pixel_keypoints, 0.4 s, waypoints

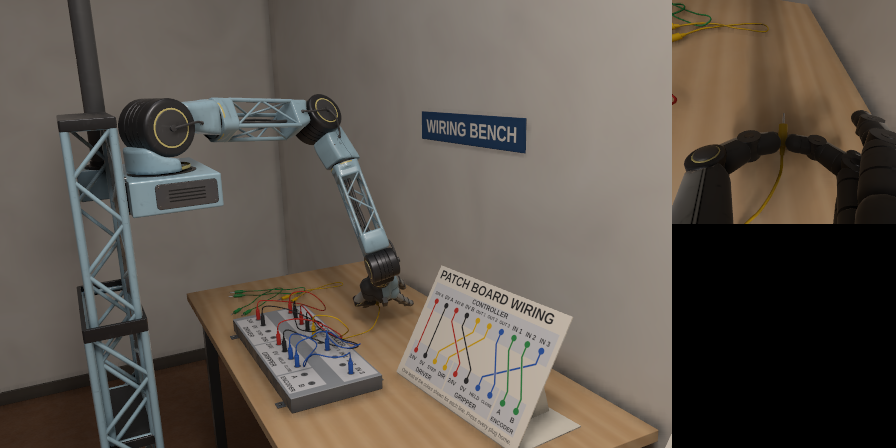R 131 247 1933, 1 48 88, 97 -23 12, 5, tips 0 -16 158, 30 96 176, 0 12 159, -30 101 175. Base. Camera 765, -5 -97 -24

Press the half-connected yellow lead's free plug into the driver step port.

R542584498537607498541605497t500507496i500498500m500490495r500507496 B500500500
